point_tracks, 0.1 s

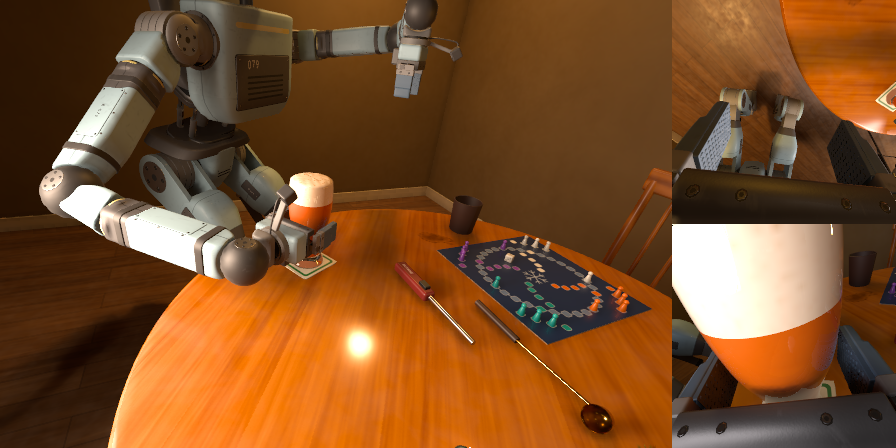R -54 0 684, 53 -35 77, 84 31 -44, 94. L 181 -340 873, -9 88 46, -39 40 -83, 94. Camera 409, 9 -88 -46
0: (266.9, 247.3, 0.591)
1: (285.8, 214.4, 0.709)
2: (332.0, 232.3, 0.659)
10: (415.3, 36.2, 0.817)
11: (401.0, 91.4, 0.825)
12: (410.5, 88.1, 0.920)

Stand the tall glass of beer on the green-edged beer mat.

0: (261.9, 250.0, 0.582)
1: (282.0, 216.3, 0.700)
2: (328.5, 234.6, 0.650)
10: (415.3, 36.1, 0.817)
11: (401.0, 91.3, 0.825)
12: (410.5, 88.0, 0.920)
